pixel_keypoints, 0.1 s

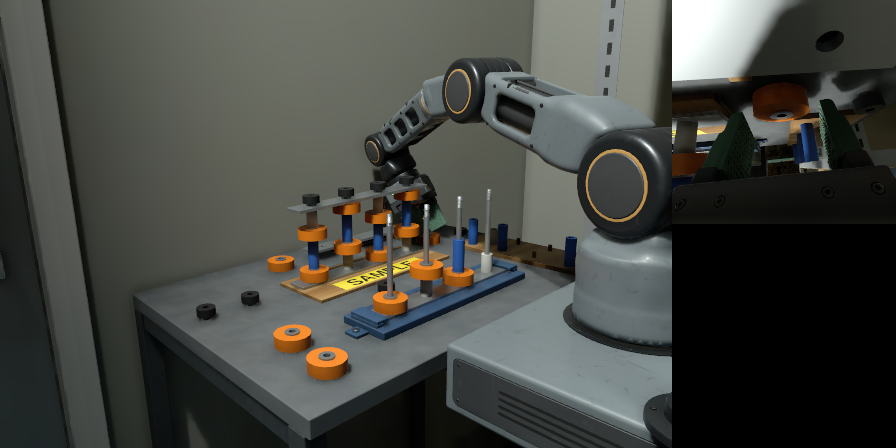R 188 5 1125, 44 89 -14, 64 -20 74, 60. Base. Camera 1182, -3 -97 -25

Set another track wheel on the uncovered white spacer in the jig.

R564435502580517503599505503 B500500500
